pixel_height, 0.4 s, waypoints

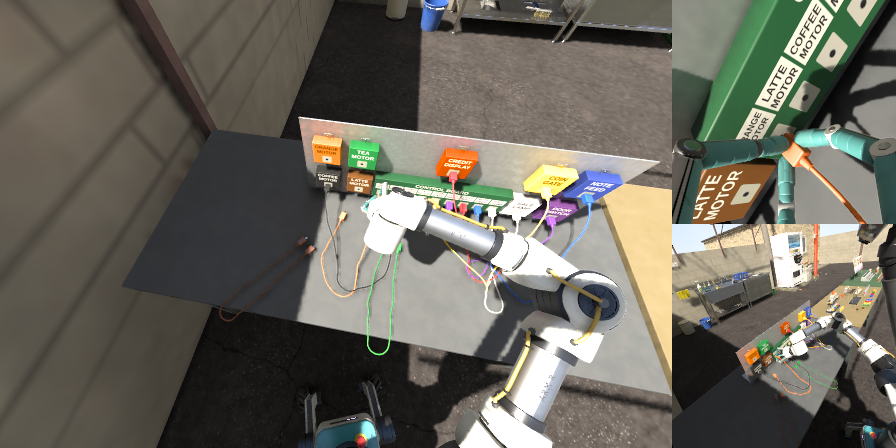R 146 670 458, 13 62 77, -11 79 -61, 10, tips 0 -2 196, 12 10 199, -13 10 198. Base. Camera 755, 0 89 46, 100 0 0

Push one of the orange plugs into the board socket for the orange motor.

R380193084500501500490t500501500i494498498m507498499 B500500500
